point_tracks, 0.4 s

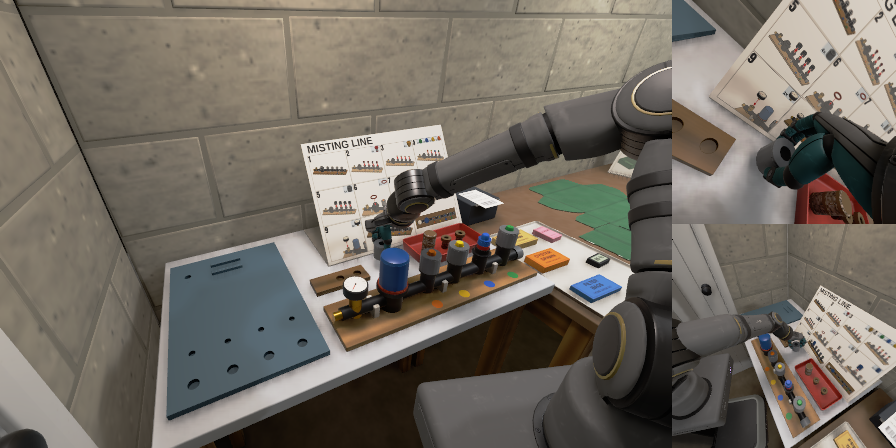R 109 56 723, 3 87 50, -20 -48 85, 32, tips 13 17 104, 21 62 105, 6 62 105. Camera 1283, -3 -87 -50
0: (383.9, 200.7, 0.664)
1: (385.0, 252.9, 0.701)
2: (377.8, 240.9, 0.745)
3: (0.013, 0.017, 0.104)
4: (0.021, 0.062, 0.105)
5: (0.006, 0.062, 0.105)

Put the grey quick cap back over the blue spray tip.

0: (426.0, 173.1, 0.610)
1: (423.2, 229.4, 0.654)
2: (415.8, 221.2, 0.685)
3: (0.014, 0.033, 0.100)
4: (0.019, 0.053, 0.103)
5: (0.006, 0.054, 0.103)
